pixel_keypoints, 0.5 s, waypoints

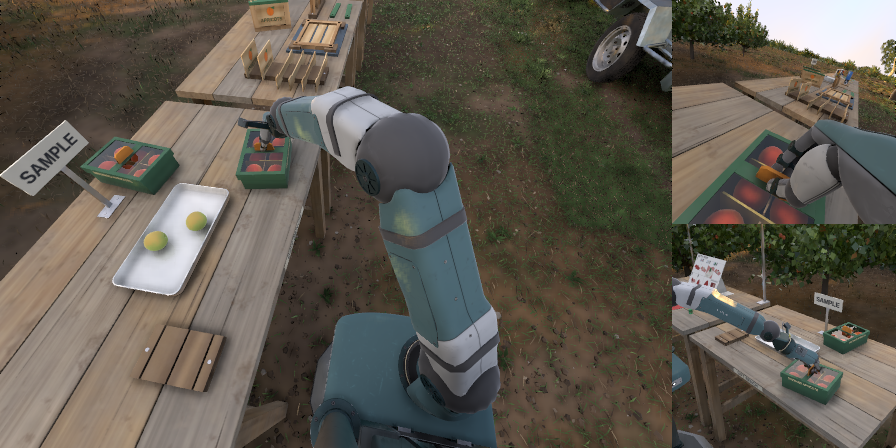R -217 -240 749, -44 46 77, -6 -87 48, 5, tips 15 34 124, 21 55 126, 5 54 124. Base. Camera 594, 0 -54 -84

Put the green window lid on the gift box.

R440308390427387371430343436t500457500i500548500m500550501 B500500500
